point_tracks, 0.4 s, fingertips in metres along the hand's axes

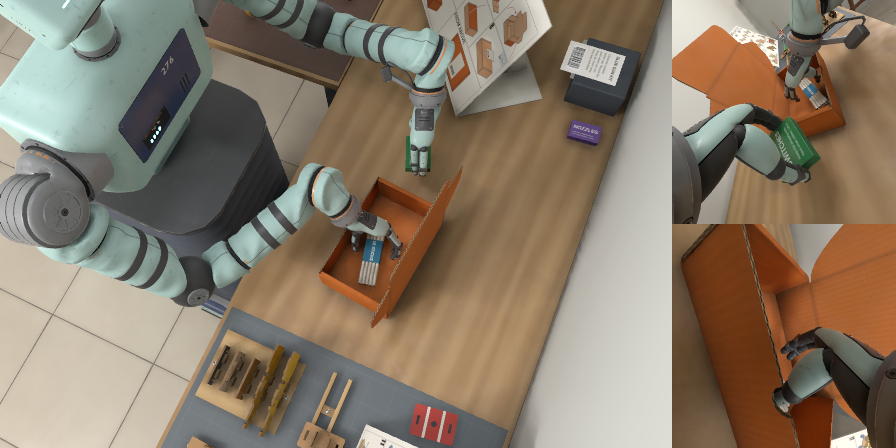R 78 51 1238, 6 67 74, 98 11 -17, 63, tips 13 1 105, 17 77 106, 3 77 106. L 160 -140 1203, 9 37 92, 6 -93 37, 65, tips 12 -2 105, 17 -79 106, 4 -80 105. Base. Camera 1212, -9 -34 -94
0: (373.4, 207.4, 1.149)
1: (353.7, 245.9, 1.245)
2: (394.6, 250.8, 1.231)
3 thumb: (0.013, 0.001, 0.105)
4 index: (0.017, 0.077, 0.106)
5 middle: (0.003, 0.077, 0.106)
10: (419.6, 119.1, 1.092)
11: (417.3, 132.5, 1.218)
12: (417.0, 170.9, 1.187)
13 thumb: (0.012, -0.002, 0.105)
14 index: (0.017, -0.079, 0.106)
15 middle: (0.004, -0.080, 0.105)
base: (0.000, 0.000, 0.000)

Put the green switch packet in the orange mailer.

0: (371.9, 196.6, 1.084)
1: (352.0, 239.1, 1.180)
2: (395.5, 242.0, 1.167)
3 thumb: (0.012, 0.002, 0.105)
10: (419.5, 119.0, 1.092)
11: (417.3, 135.7, 1.216)
12: (417.0, 167.4, 1.190)
13 thumb: (0.013, -0.022, 0.104)
14 index: (0.016, -0.066, 0.106)
15 middle: (0.004, -0.073, 0.105)
